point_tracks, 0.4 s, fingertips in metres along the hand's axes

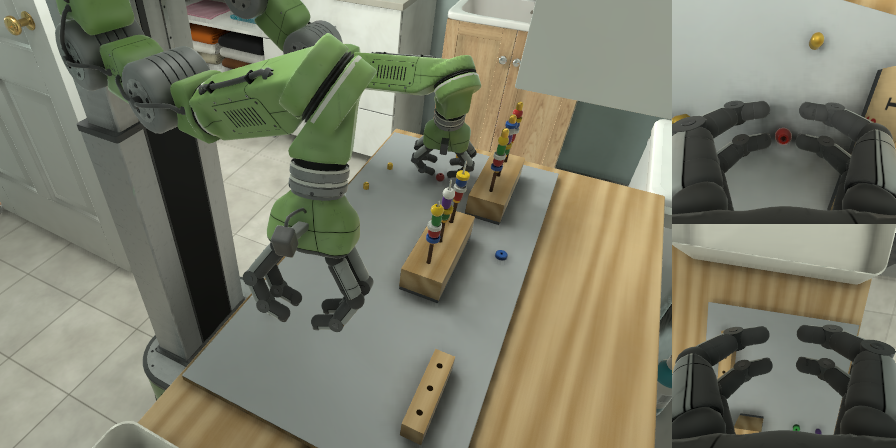R -34 105 560, -11 93 36, -95 -20 23, 24, tips 18 -21 130, 18 20 131, -18 20 130, -18 -20 130. L 235 -121 1111, 8 55 83, 96 18 -21, 26, tips 18 21 131, 18 -21 131, -18 -21 131, -18 20 130. Base. Camera 649, 0 -77 -64
0: (314.1, 216.6, 0.517)
1: (323.1, 321.3, 0.555)
2: (285.9, 311.7, 0.565)
3 thumb: (0.018, -0.021, 0.130)
4 index: (0.018, 0.020, 0.131)
5 middle: (-0.018, 0.020, 0.130)
6 ring: (-0.018, -0.020, 0.130)
10: (446.4, 130.5, 1.011)
11: (451.3, 170.3, 1.106)
12: (430.4, 167.1, 1.116)
13 thumb: (0.018, 0.021, 0.131)
14 index: (0.018, -0.021, 0.131)
15 middle: (-0.018, -0.021, 0.131)
16 ring: (-0.018, 0.020, 0.130)
base: (0.000, 0.000, 0.000)

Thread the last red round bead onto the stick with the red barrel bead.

0: (314.0, 216.5, 0.517)
1: (323.1, 321.2, 0.555)
2: (285.9, 311.6, 0.565)
4 index: (0.018, 0.020, 0.130)
10: (445.4, 135.6, 1.019)
11: (450.2, 174.6, 1.114)
12: (429.6, 171.5, 1.123)
14 index: (0.018, -0.021, 0.130)
15 middle: (-0.018, -0.021, 0.130)
